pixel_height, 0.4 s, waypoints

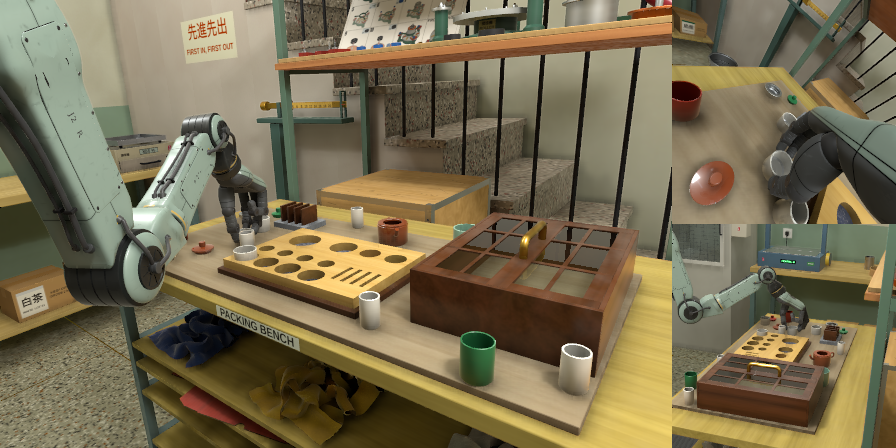R -226 304 990, 0 100 0, 33 0 94, 39, tips 19 25 149, 31 84 150, 8 84 150, -13 48 77. Base. Camera 351, -2 29 96, 100 5 0

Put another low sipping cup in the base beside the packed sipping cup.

R242217075500502500484t501510498i500494499m500494499r500500495 B500500500
